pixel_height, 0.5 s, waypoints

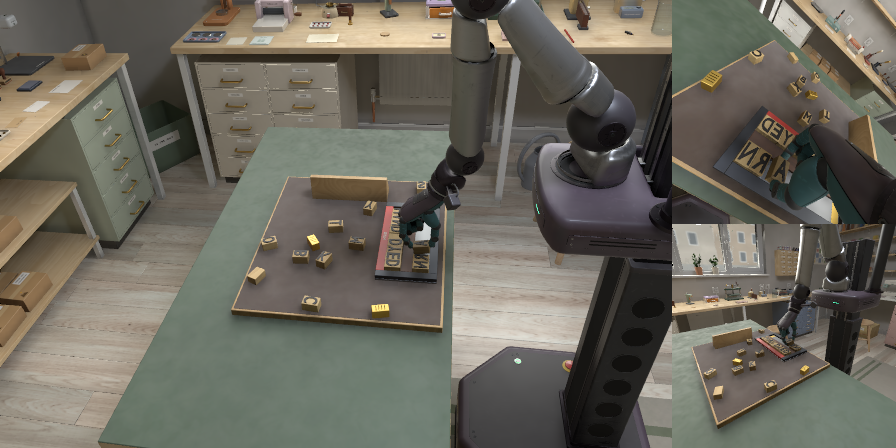R 135 837 980, 14 99 -3, -98 15 16, 19, tips 15 24 124, 15 70 125, 7 45 62, -10 43 56, -22 42 51. Base. Camera 901, -4 62 79, 100 7 0

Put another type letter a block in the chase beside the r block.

R419245057501501503485t500513497i502486497m500500500r500500500l500500500 B500500500
